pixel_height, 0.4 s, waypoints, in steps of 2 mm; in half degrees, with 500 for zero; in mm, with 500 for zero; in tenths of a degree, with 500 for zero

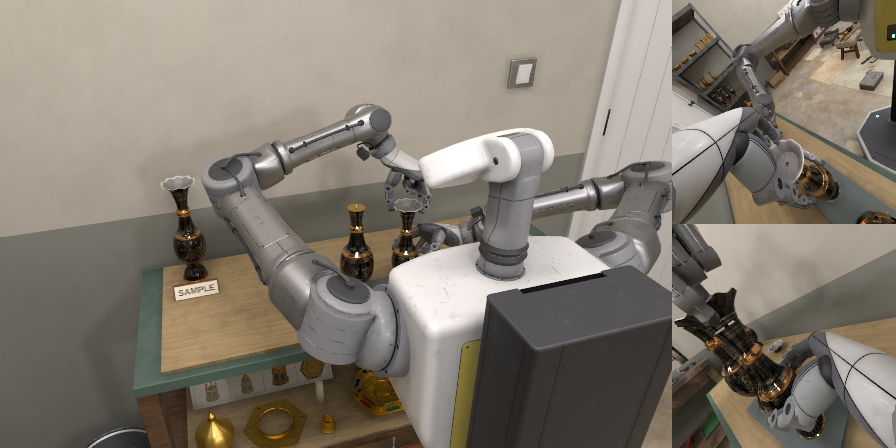R 162 691 1086, -75 38 -54, -58 0 81, 61, tips 12 10 134, 26 85 135, 7 89 135, -11 47 60. L 157 554 1080, -1 100 1, -99 -1 13, 36, tips 13 -14 134, 17 -85 135, 7 -49 67, -12 -47 60. Base. Camera 1593, -1 48 88, 100 3 0

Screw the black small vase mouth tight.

R406255449500500500486t507524497i498487498m499488498r500500500 L407206520499581499486t500497500i500503500m500501501r500500500 B500500500
